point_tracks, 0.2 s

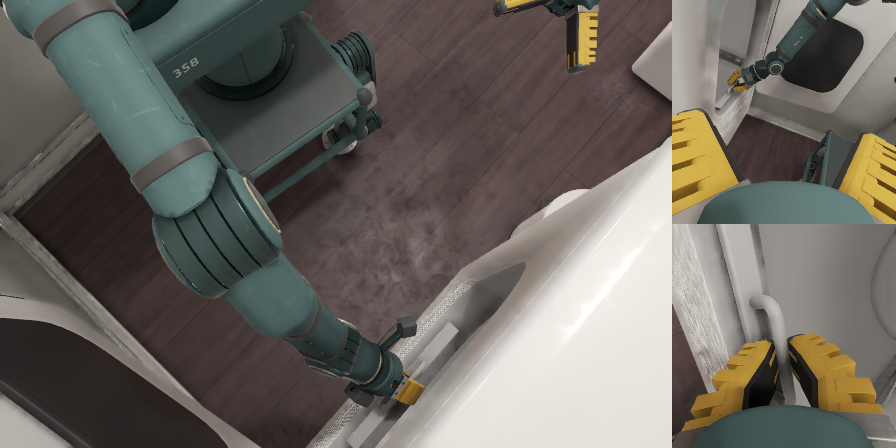R 115 265 917, 61 47 64, 54 34 -77, 7. L 263 -239 734, -59 81 2, -81 -58 -7, 87. Camera 1435, 0 -21 -98
0: (362.8, 362.3, 0.841)
1: (400.4, 380.3, 0.927)
2: (410.7, 389.5, 0.907)
10: (590.2, -34.1, 0.732)
11: (503.5, 16.1, 0.730)
12: (567.4, 65.6, 0.738)

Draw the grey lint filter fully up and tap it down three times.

0: (363.5, 363.4, 0.851)
1: (402.1, 382.2, 0.935)
2: (409.9, 389.1, 0.919)
10: (590.3, -33.9, 0.732)
11: (503.7, 16.2, 0.731)
12: (567.6, 65.8, 0.738)
